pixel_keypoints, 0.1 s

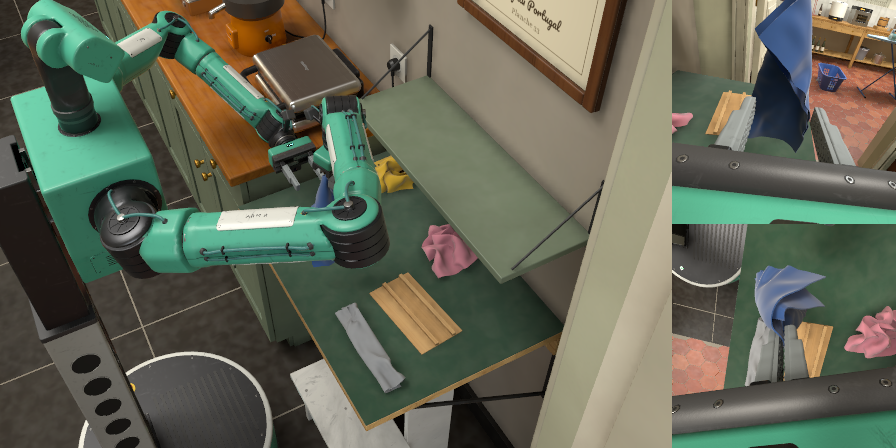R -3 -92 1697, -6 63 78, 63 -58 52, 3. L -66 -106 1846, 45 70 -55, -89 35 -28, 55. Base. Camera 1504, -5 -69 -72

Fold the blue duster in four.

R501379501495442499501431502 L452384496456439494487422496
